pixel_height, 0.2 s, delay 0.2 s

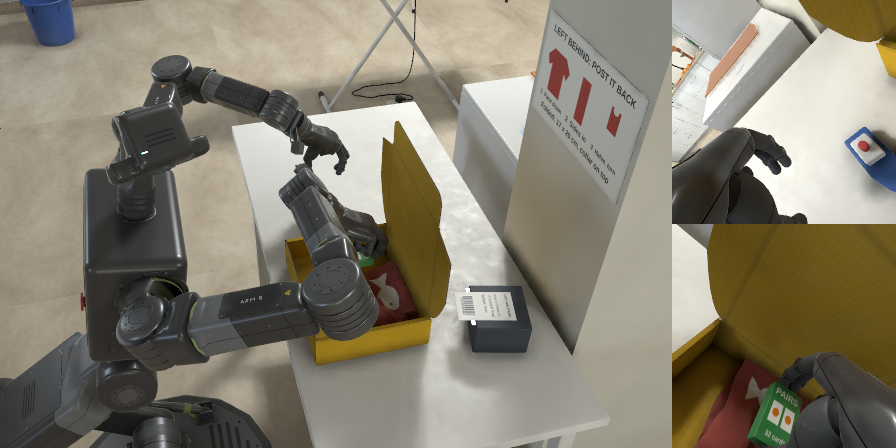R 43 1047 1101, 1 100 0, 97 -1 25, 62, tips 15 6 125, 24 83 125, 7 83 125, -10 43 56, -22 42 51. L -26 1090 1441, -3 99 13, -97 0 -25, 51, tips 15 -14 125, 24 -80 126, 6 -80 125, -10 -40 66, -21 -39 59. Base. Camera 1187, 0 66 75, 100 0 0

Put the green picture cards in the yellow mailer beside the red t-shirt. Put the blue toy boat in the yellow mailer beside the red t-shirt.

R355238121501500500485t500512500i499494499m500494499r500500500l500500500 L323169097500500500500t500500500i500500500m500500500r500500500l500500500 B500500500
